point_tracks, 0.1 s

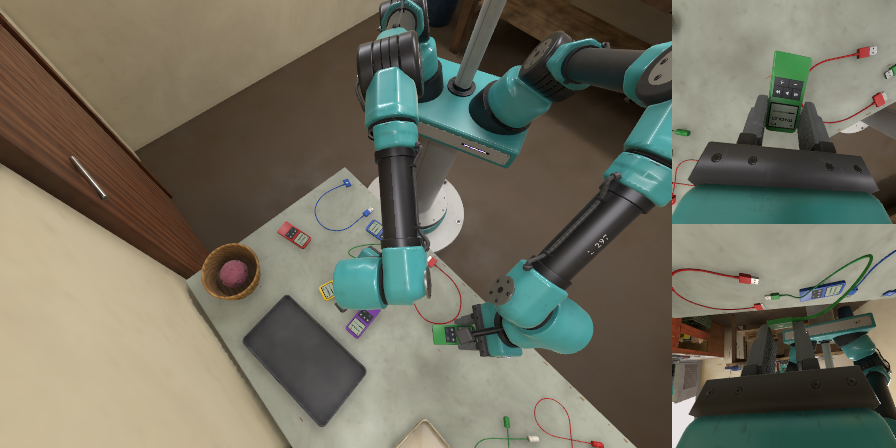R 115 91 713, 39 -4 92, -76 -58 29, 25. L 274 230 680, -40 39 83, 1 -90 43, 39. Camera 805, -3 -43 -90
0: (371.7, 274.7, 0.603)
1: (395.6, 270.8, 0.707)
2: (379.1, 258.2, 0.720)
10: (515.3, 325.5, 0.580)
11: (463.8, 318.6, 0.692)
12: (468.4, 348.1, 0.667)

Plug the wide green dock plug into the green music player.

0: (371.6, 262.2, 0.568)
1: (398.0, 262.9, 0.669)
2: (386.0, 250.9, 0.681)
10: (522.1, 305.6, 0.548)
11: (467.3, 304.1, 0.658)
12: (471.5, 329.3, 0.637)
